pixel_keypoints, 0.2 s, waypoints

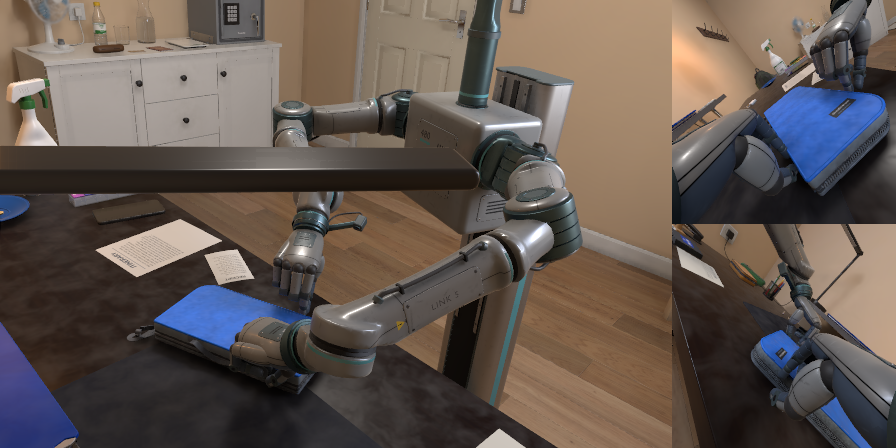R -55 145 932, -11 99 11, -14 10 -99, 3, tips 15 31 122, 16 61 121, 7 36 87, -8 31 78, -18 32 70. L -105 212 791, -22 75 63, 75 54 -38, 0, tips 15 -31 122, 17 -55 120, 6 -37 87, -9 -31 78, -18 -32 70. Camera 1328, 6 -89 -44

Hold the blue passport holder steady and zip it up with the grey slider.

R458522494452623497448629491t500500500i498510502m500500500r500500499l500500501 L434639497425726495414715493t500500499i500499500m500500500r500500499l500500501
